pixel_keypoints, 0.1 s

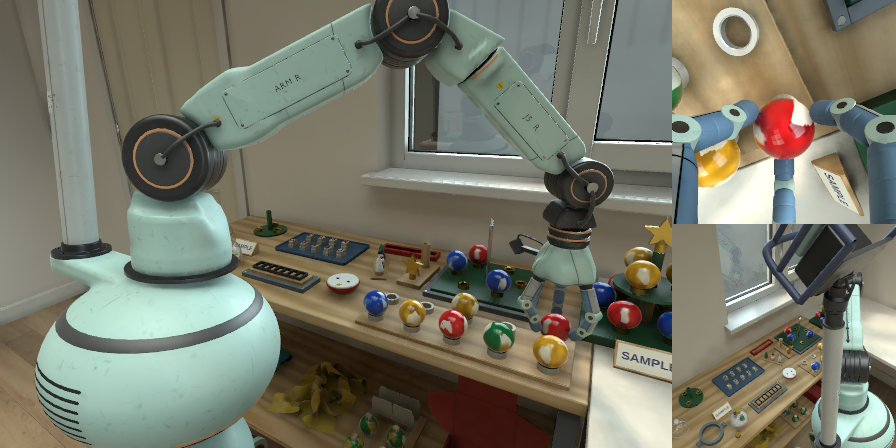R 380 171 685, 5 95 32, 100 -4 -2, 47, tips 0 -31 147, 27 16 147, -28 16 147. Base. Camera 450, -4 -95 -32

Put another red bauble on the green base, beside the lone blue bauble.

R726551500701647500732645500t500507498i495497498m506497498 B500500500
